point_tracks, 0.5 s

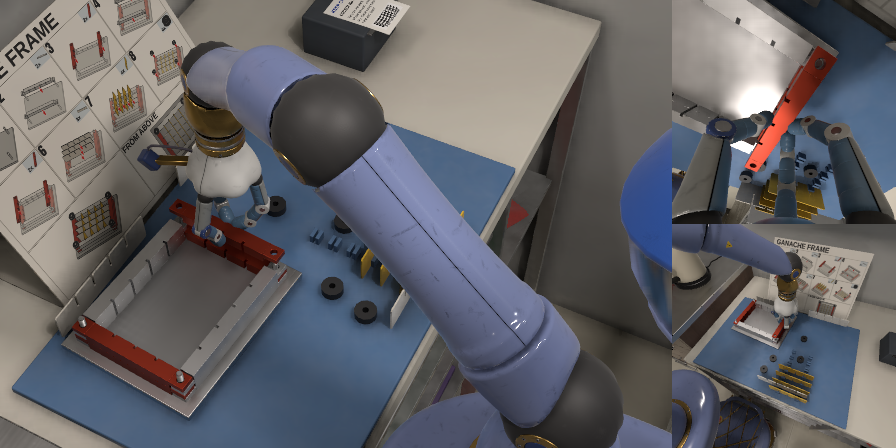R -139 2 1334, -1 67 74, 53 -62 57, 13, tips 0 -21 147, 7 9 142, -6 9 142. Base. Camera 1912, -2 -63 -78
0: (221.4, 158.1, 1.246)
1: (220.3, 232.7, 1.325)
2: (235.5, 216.7, 1.344)
3: (0.000, -0.021, 0.147)
4: (0.007, 0.009, 0.142)
5: (-0.006, 0.009, 0.142)
base: (0.000, 0.000, 0.000)

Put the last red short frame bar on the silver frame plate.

0: (222.1, 161.4, 1.251)
1: (223.5, 232.6, 1.333)
2: (232.9, 222.7, 1.345)
3: (0.000, -0.005, 0.138)
4: (0.002, -0.002, 0.137)
5: (0.000, -0.003, 0.136)
